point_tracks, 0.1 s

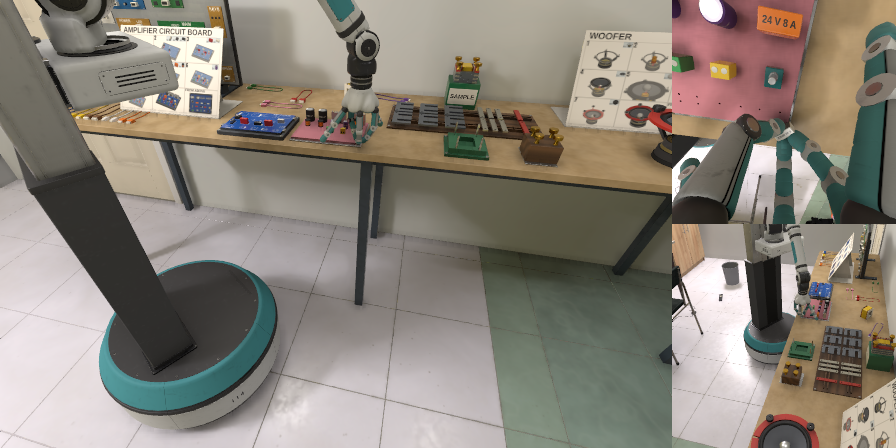R 70 -262 1002, 1 78 63, 53 53 -66, 9, tips 0 -12 147, 106 -35 135, 7 10 147, -7 10 146, -106 -34 136. Base. Camera 1239, -1 -78 -63
0: (359.6, 96.3, 0.926)
1: (355.3, 134.9, 1.011)
2: (360.7, 138.3, 0.992)
3: (0.000, -0.012, 0.147)
4: (0.106, -0.035, 0.135)
5: (0.007, 0.010, 0.147)
6: (-0.007, 0.010, 0.146)
7: (-0.106, -0.034, 0.136)
base: (0.000, 0.000, 0.000)

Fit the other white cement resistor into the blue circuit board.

0: (360.0, 92.2, 0.919)
1: (356.5, 131.9, 1.002)
2: (360.3, 134.3, 0.988)
3: (0.000, -0.007, 0.144)
4: (0.101, -0.033, 0.139)
5: (0.004, 0.005, 0.144)
6: (-0.004, 0.007, 0.144)
7: (-0.105, -0.034, 0.136)
